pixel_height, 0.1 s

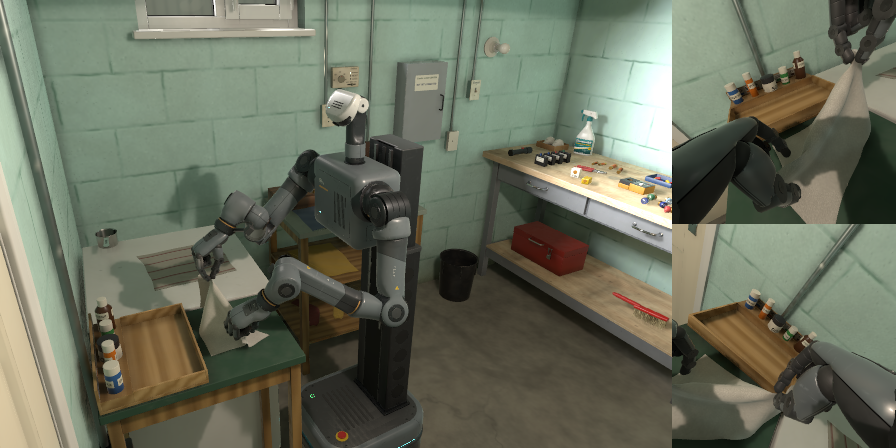R -357 733 1249, -2 100 -2, -86 -3 -51, 0, tips 17 38 122, 24 54 123, 6 45 64, -14 43 56. L -248 837 1127, -14 94 31, 91 0 42, 24, tips 17 -19 124, 26 -74 125, 6 -44 75, -13 -40 67. Base. Camera 886, 1 41 91, 100 -1 0

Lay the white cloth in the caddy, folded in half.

R208274154t501507498i500495498m500500500r500499500 L241332041t500499500i500500500m500500500r500500500 B500500500
